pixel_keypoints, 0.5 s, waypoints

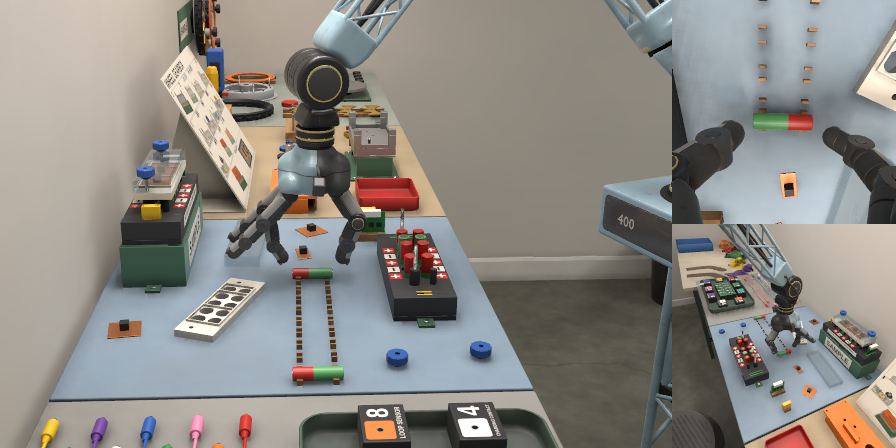R -38 43 1341, -3 94 35, -100 -1 -6, 74, tips 0 -50 176, 30 123 159, 0 48 178, -30 125 157. Camera 558, 0 -94 -35

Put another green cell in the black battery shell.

R478453506506559506445558506t500501500i500502498m500499500r500499501
